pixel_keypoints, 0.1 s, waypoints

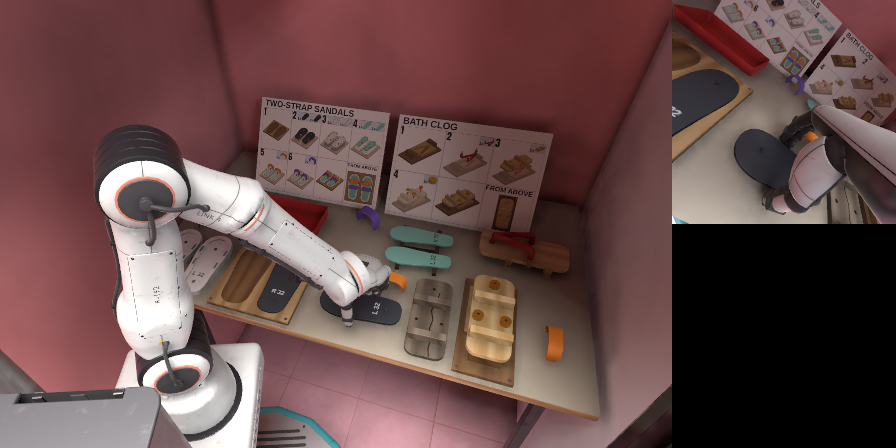R 49 194 1079, 5 72 69, 31 -67 67, 94, tips 21 9 177, 34 124 178, 9 124 178, -14 58 93, -31 56 85. Base. Camera 902, -4 -73 -68

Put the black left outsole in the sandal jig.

R518567500513636507524593493t500511500i500488500m500486500r499500500l500500500 B500500500
